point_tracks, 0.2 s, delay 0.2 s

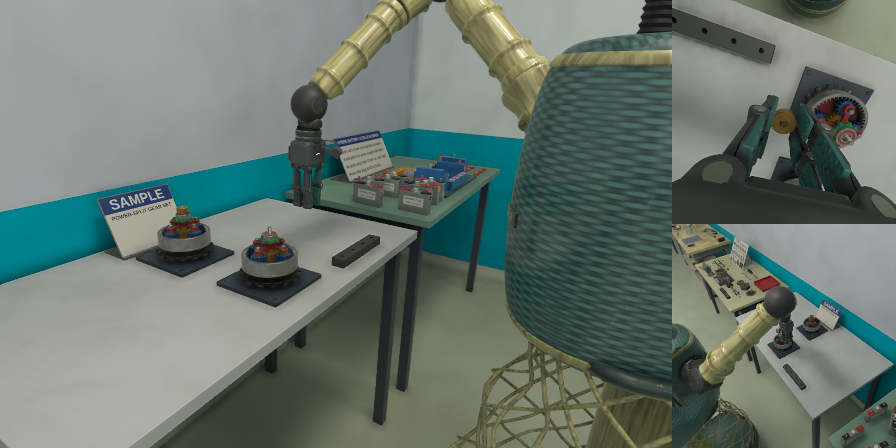R -73 -64 1076, -4 94 33, -51 26 -82, 26. Base. Camera 483, 3 -94 -33
0: (307.2, 150.3, 1.037)
1: (311.2, 195.8, 1.095)
2: (300.9, 199.7, 1.058)
base: (0.000, 0.000, 0.000)

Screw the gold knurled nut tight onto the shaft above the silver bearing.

0: (286.8, 153.3, 0.989)
1: (287.8, 201.9, 1.036)
2: (285.0, 204.0, 1.018)
